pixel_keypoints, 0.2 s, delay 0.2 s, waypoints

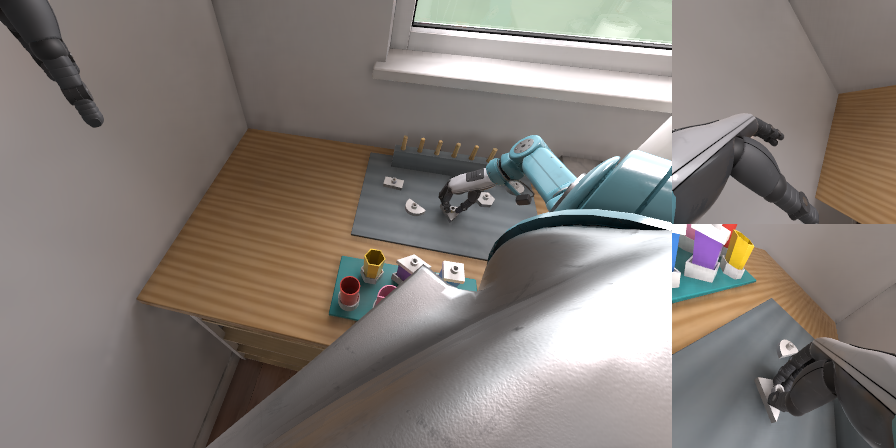R 322 -44 804, 0 59 81, -96 -22 16, 11, tips 15 33 125, 22 59 126, 4 59 126. L -265 -138 298, 0 59 81, 64 62 -45, 96, tips 15 12 123, 21 -106 124, 4 -106 125. Base. Head -40 54. Camera 659, 0 -59 -81

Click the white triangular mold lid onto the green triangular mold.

R635418459622469465615467463t501515495i498490496m500495497 L128096500 B500501500 E501499
